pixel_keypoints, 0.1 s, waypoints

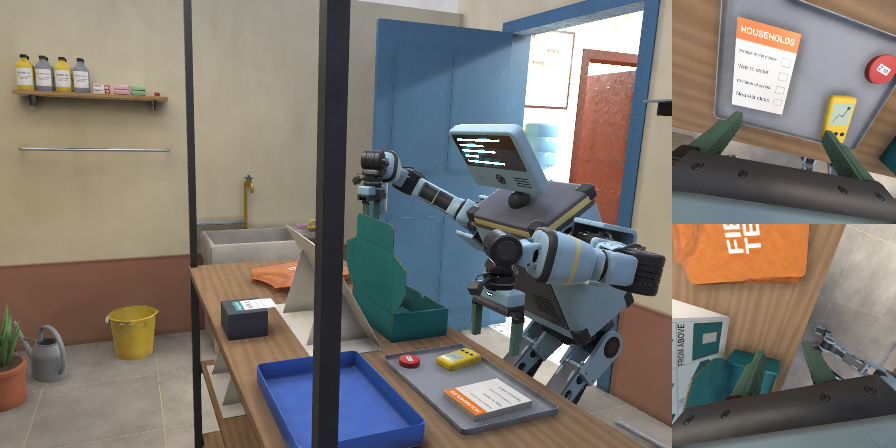R 124 -14 1786, -2 98 17, 62 -12 78, 50. L 351 255 1127, -2 98 18, -42 -17 89, 110. Base. Camera 560, 3 -98 -18

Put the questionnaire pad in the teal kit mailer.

R535442500 L662624445636687448679725442
